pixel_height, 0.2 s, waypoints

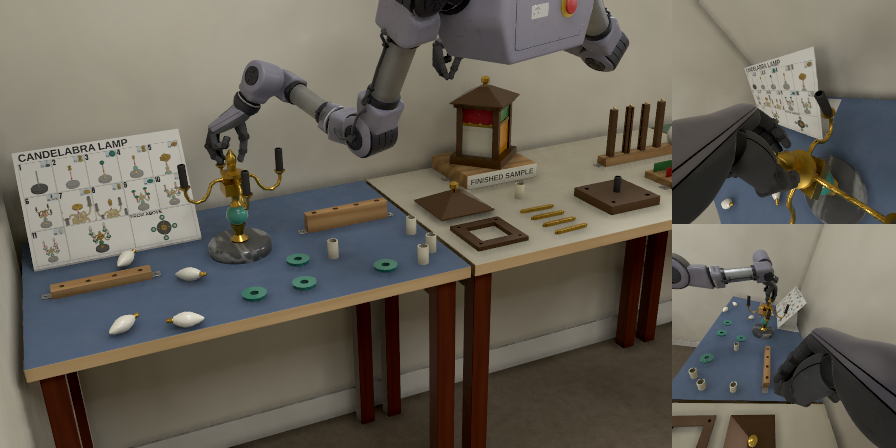R 268 455 1984, -5 94 -33, -100 -5 2, 0, tips 15 41 124, 21 51 125, 5 49 125, -12 41 60, -27 39 55. L -285 580 1773, 0 100 1, 98 0 -21, 33, tips 15 -23 124, 23 -71 126, 5 -71 126, -11 -40 66, -27 -38 59. Base. Camera 831, -2 40 92, 100 5 0

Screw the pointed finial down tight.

R447073376500500500500t500503499i500498499m500500499r500500500l500500500 L229155251499445500499t500500500i500500500m500500500r500500499l500500500 B500500500
